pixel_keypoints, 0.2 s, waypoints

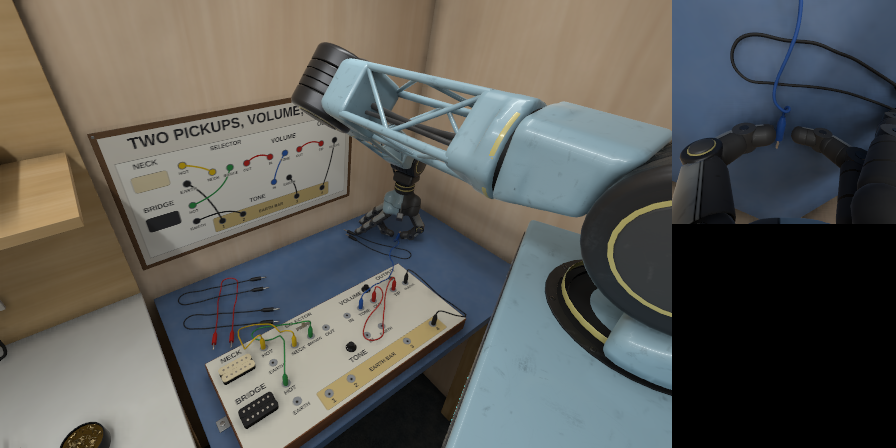R 201 40 1178, -3 81 59, -96 -18 21, 18, tips 0 -22 157, 30 125 157, 0 19 160, -30 124 157. Base. Camera 724, 2 -81 -59

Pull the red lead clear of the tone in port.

R564470499567518498553514500t500500500i500500499m500500500r500501500 B500500500
